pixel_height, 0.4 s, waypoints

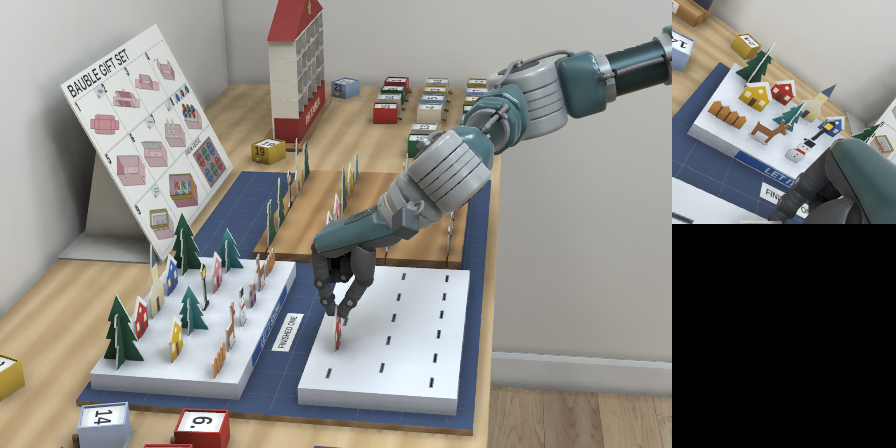R -12 568 1083, -13 99 5, -94 -14 32, 0, tips 16 40 124, 17 52 125, 6 45 62, -10 43 56, -22 41 51. Base. Camera 654, -1 39 92, 100 2 0

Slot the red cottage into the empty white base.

R336308082500500500500t502507498i501493498m500499501r500499500l501500500
